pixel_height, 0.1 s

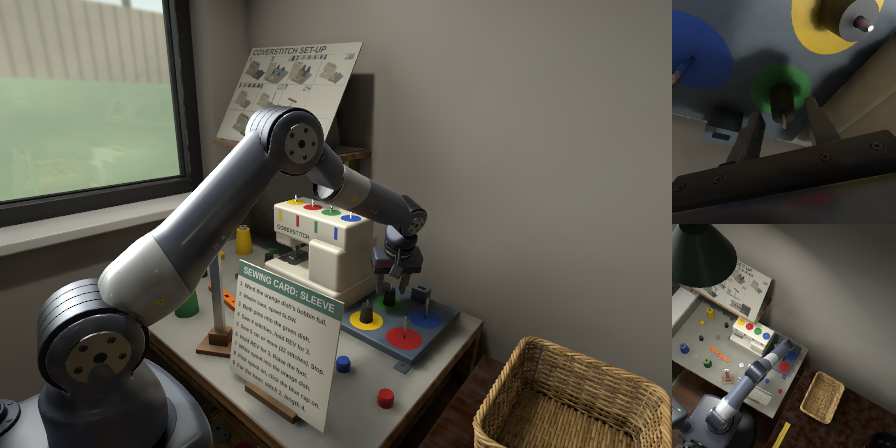R 152 456 823, -2 95 31, -99 1 -10, 48. Base. Camera 520, 1 33 94, 100 -4 0

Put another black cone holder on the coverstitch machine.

R389280092499501499500 B500500500
